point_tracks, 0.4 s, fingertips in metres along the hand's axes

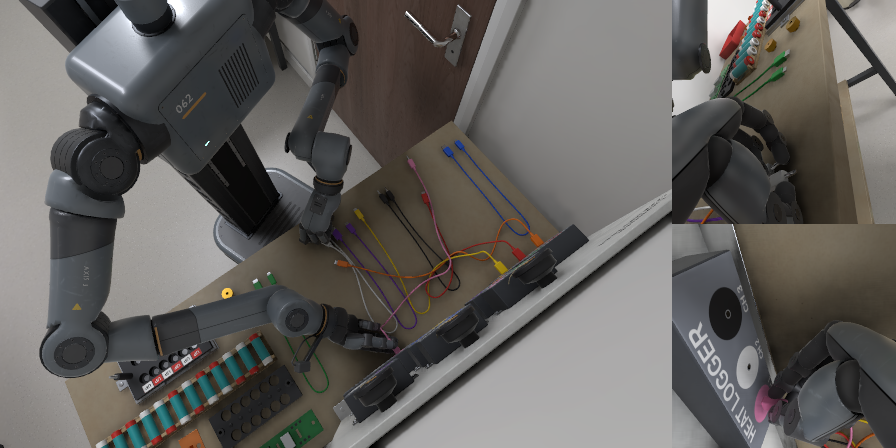R 109 246 810, 98 17 -12, 7 32 95, 2, tips 16 37 123, 24 55 126, 6 55 125, -14 43 56. L -34 21 961, 20 47 86, 50 -80 33, 7, tips 18 -29 107, 25 -63 109, 6 -44 75, -13 -40 66. Base. Camera 911, -8 -33 -94
0: (330.8, 332.3, 0.825)
1: (388.9, 344.1, 0.800)
2: (388.2, 344.3, 0.820)
3 thumb: (0.016, 0.037, 0.123)
4 index: (0.024, 0.055, 0.126)
5 middle: (0.006, 0.055, 0.125)
6 ring: (-0.014, 0.043, 0.056)
10: (308.0, 206.1, 0.858)
11: (323.7, 226.9, 0.965)
12: (317.9, 236.1, 0.956)
13 thumb: (0.018, -0.029, 0.107)
14 index: (0.025, -0.063, 0.109)
15 middle: (0.006, -0.044, 0.075)
16 ring: (-0.013, -0.040, 0.066)
base: (0.000, 0.000, 0.000)

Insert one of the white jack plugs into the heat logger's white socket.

0: (330.5, 331.4, 0.826)
1: (388.5, 342.9, 0.802)
2: (387.9, 343.2, 0.821)
3 thumb: (0.025, 0.083, 0.093)
4 index: (0.022, 0.025, 0.109)
5 middle: (0.006, 0.030, 0.108)
6 ring: (-0.013, 0.043, 0.056)
10: (309.8, 207.6, 0.859)
11: (325.3, 228.3, 0.966)
12: (319.5, 237.6, 0.957)
13 thumb: (0.017, -0.029, 0.108)
